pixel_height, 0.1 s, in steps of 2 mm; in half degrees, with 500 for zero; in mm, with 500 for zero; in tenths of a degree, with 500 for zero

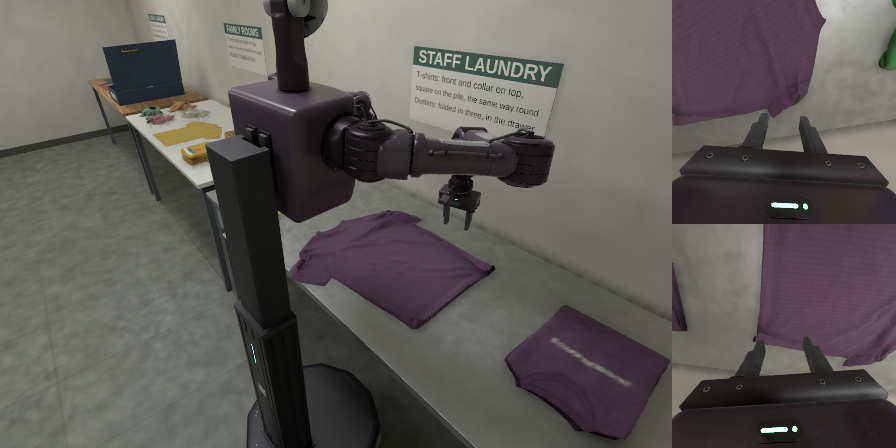R 353 650 1007, 9 99 12, -81 0 59, 55. L 140 645 1386, 23 97 6, -30 1 95, 44. Base. Camera 1693, -2 54 84, 100 4 0

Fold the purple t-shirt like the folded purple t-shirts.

R466219526504500497500 L378168526500514495500 B500500500
